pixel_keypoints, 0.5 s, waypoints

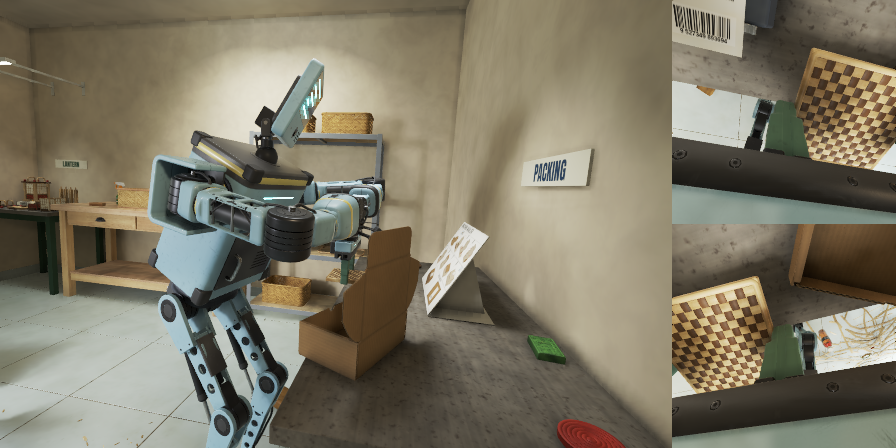R 25 164 937, -6 99 11, -21 9 -97, 0. L 49 150 1071, -5 99 14, -20 12 -97, 0. Base. Camera 391, 5 -99 -12

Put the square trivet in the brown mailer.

R510531392509595397506599396 L524521390520580389522578391 B500500500
